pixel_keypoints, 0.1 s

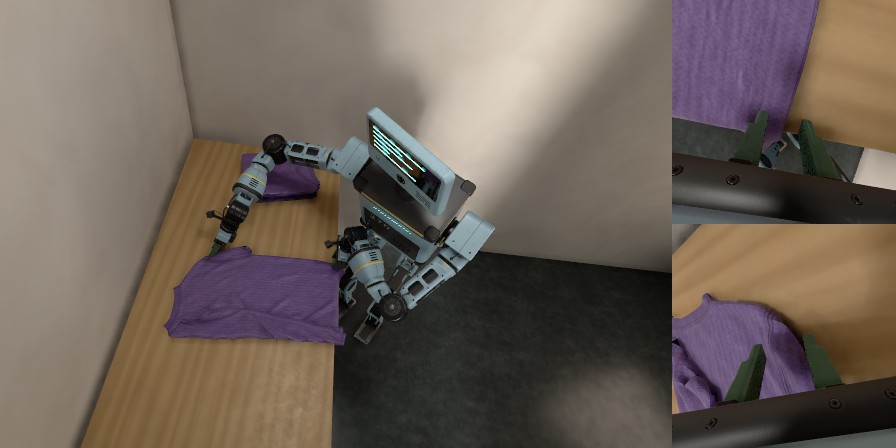R -493 107 1566, -56 74 38, -4 -48 88, 42. L -6 155 1642, -39 54 75, 3 -80 59, 34. Base. Camera 1436, 16 -58 -80

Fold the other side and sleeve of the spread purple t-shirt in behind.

R391508503 L509534504 B500500500
